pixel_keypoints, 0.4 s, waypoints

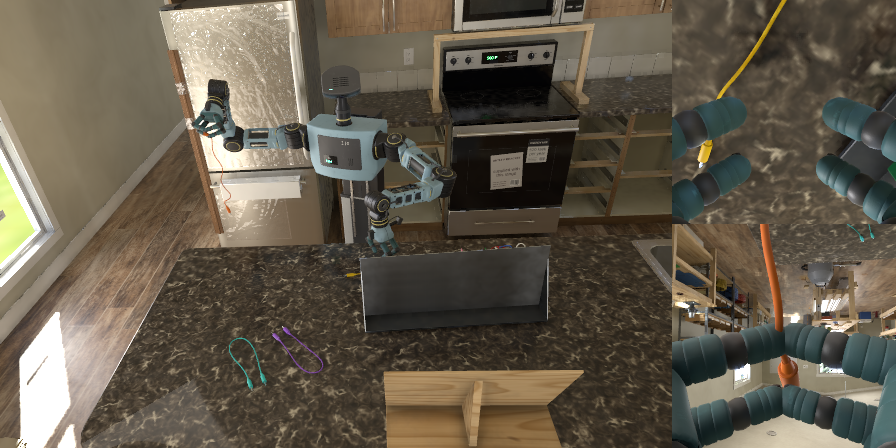R -484 -326 1806, -10 93 -36, 98 3 -20, 0, tips 19 -4 108, 19 5 108, -19 4 105, -19 -6 105. L 172 112 1720, 15 84 52, 49 39 -78, 36, tips 19 26 110, 19 -26 110, -19 -26 111, -19 26 111. Base. Camera 1146, -8 -84 -54

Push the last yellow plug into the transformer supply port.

R377329500368369501374369499t500512490i500481482m500487488r500514488 L518521532523569530519552536t500501500i500499500m500500499r500500499 B500500500
